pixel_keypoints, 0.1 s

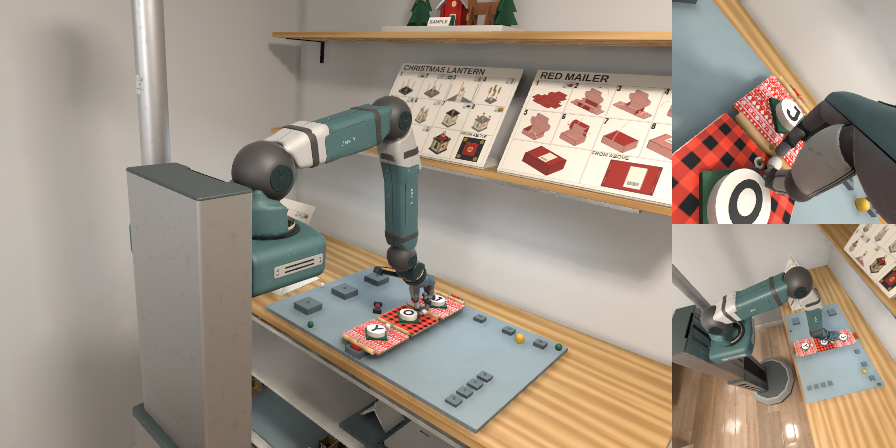R 247 241 1419, 9 94 32, 65 -30 70, 9, tips 16 30 124, 15 66 125, 6 44 69. Base. Camera 1582, 5 -95 -30

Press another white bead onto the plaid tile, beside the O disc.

R584567500582629498589621502t500497500i500500500m500500505 B500500500
